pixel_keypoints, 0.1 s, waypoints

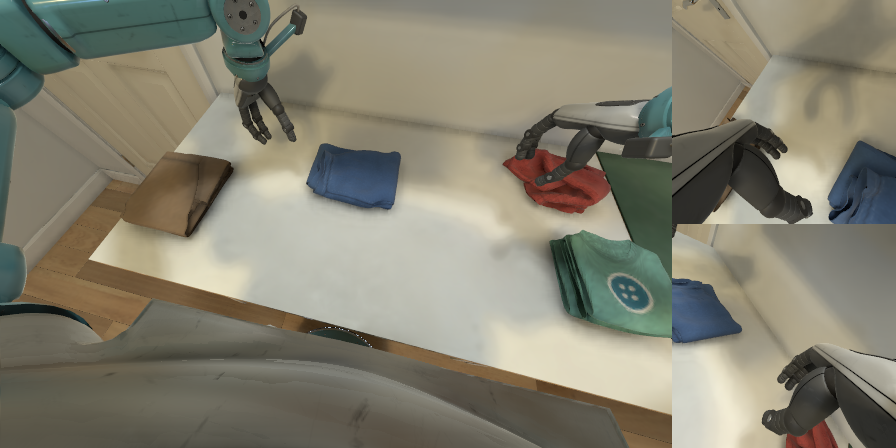R 339 -100 382, 0 47 88, -10 -88 47, 42, tips 15 19 124, 21 75 126, 4 75 125. L -124 -187 472, 35 62 71, 78 23 -58, 70, tips 15 -5 124, 21 -89 125, 4 -89 125. Base. Head 12 62. Camera 452, 0 -47 -88

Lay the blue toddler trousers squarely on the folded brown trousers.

R787314493715435498698397492t500499500i500501500m500501500 L412281512463368512437372504t500499500i500500500m500501500 B500500500 E499498
